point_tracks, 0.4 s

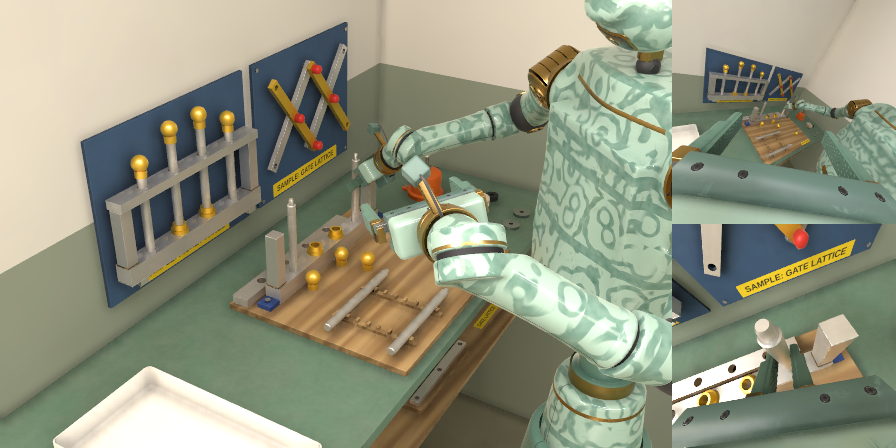R 48 -96 2002, -53 37 76, 67 -36 65, 18. L 98 -31 1054, -20 -31 93, 95 -29 11, 110. Base. Camera 1057, 0 -87 -49
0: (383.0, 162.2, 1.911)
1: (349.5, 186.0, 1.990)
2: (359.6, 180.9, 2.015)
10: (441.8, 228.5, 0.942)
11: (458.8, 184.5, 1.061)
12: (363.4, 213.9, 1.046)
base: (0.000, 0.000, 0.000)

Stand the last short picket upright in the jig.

0: (382.4, 161.9, 1.911)
1: (347.0, 187.3, 1.985)
2: (362.0, 179.8, 2.020)
base: (0.000, 0.000, 0.001)
